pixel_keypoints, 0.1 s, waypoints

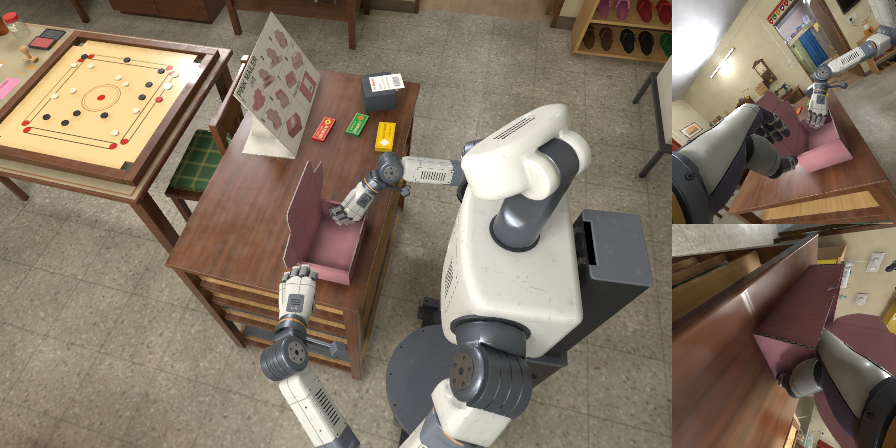R 13 -34 1355, -61 13 78, -29 89 -37, 4, tips 11 37 123, 19 56 123, 4 57 122, -12 55 120, -27 59 109. L -57 148 1039, 12 -4 99, -5 100 5, 31, tips 15 -24 125, 21 -70 126, 4 -70 125, -13 -70 121, -27 -73 109. Base. Camera 1965, -7 -54 -84

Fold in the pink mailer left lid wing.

R528475505503481503502488506t507527487i500489497m500499500r500499500l500500500 L458612505472612507468564499t500515500i500485500m500485501r500486501l500485500 B500501500
